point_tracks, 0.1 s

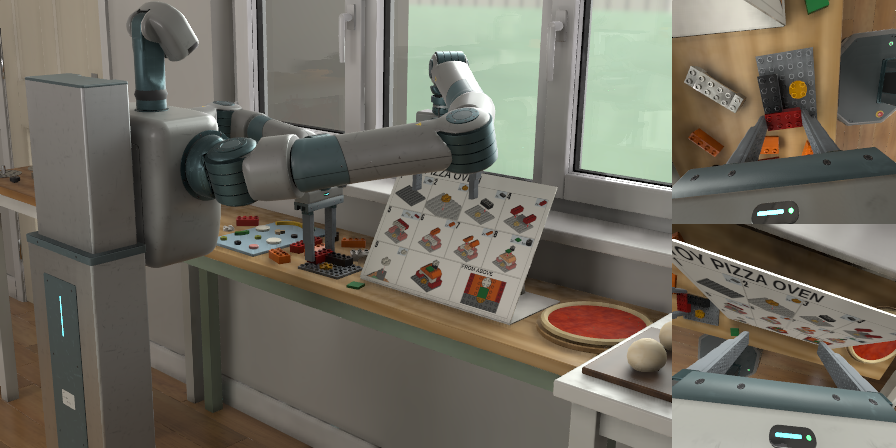R 236 -76 1980, 0 96 27, 81 16 -57, 128. L -39 70 2249, 1 96 26, -66 21 -72, 63. Base. Camera 692, 0 -96 -26
0: (445.5, 133.0, 1.948)
1: (414.5, 183.3, 2.022)
2: (474.2, 192.5, 1.937)
10: (318.3, 204.4, 2.218)
11: (307.6, 255.4, 2.219)
12: (330.1, 247.8, 2.279)
base: (0.000, 0.000, 0.000)

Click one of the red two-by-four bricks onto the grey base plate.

0: (445.6, 133.1, 1.948)
1: (414.6, 183.4, 2.022)
2: (474.3, 192.5, 1.938)
10: (318.5, 205.8, 2.219)
11: (305.2, 257.5, 2.215)
12: (331.8, 248.7, 2.286)
